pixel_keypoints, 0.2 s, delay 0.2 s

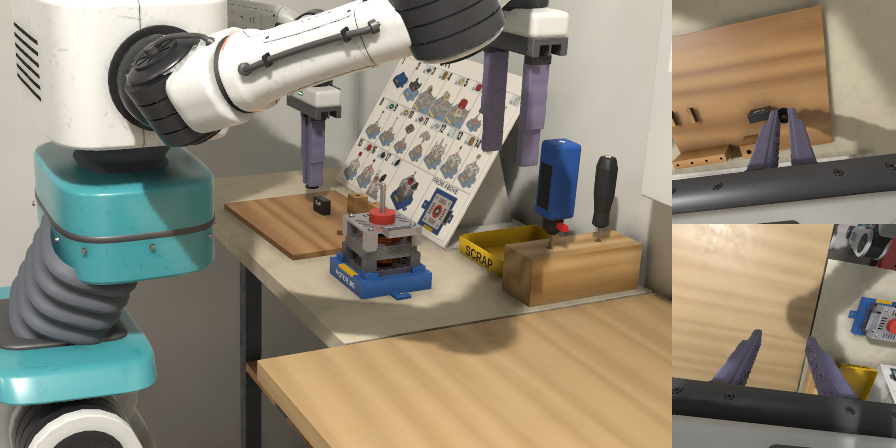R 204 -90 1265, -2 95 31, -41 -30 86, 64. L -41 -81 1874, -2 95 31, -42 -29 86, 13. Base. Camera 575, 2 -95 -31

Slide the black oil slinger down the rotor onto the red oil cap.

R678234500691398500652373500 L491298451487402449493406455 B500500500
